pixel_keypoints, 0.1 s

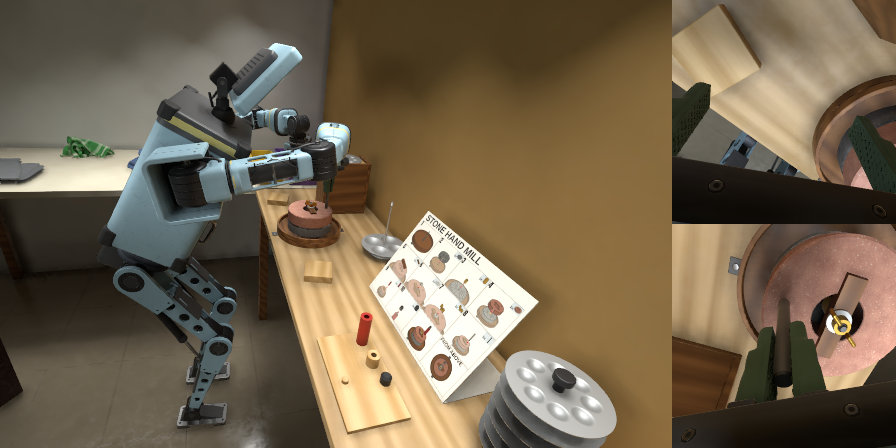R -30 -134 1343, -11 89 45, -67 27 -69, 11. L -173 -218 1517, -11 89 45, 74 38 -56, 110. Base. Camera 1476, 11 -89 -45

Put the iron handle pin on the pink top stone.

R494408506493452503489453509 B500500500
